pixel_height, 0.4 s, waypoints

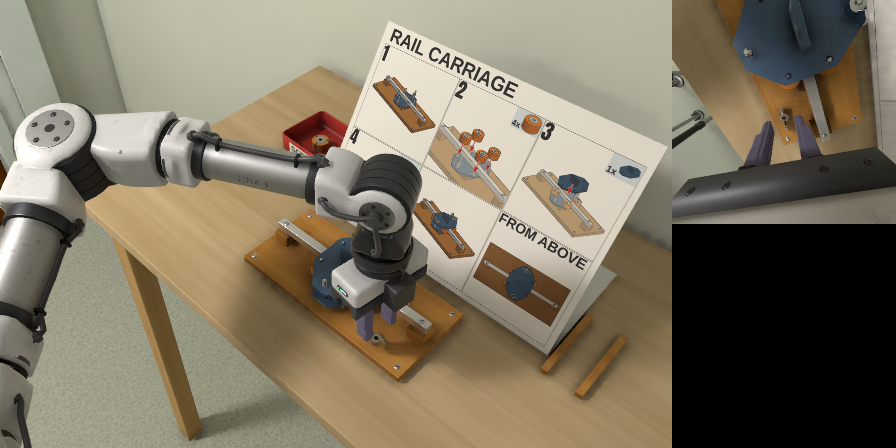R 51 692 505, 0 100 1, 78 -1 62, 30. Base. Camera 748, 0 71 70, 100 0 0

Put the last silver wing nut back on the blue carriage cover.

R375335026500498500500 B500500500
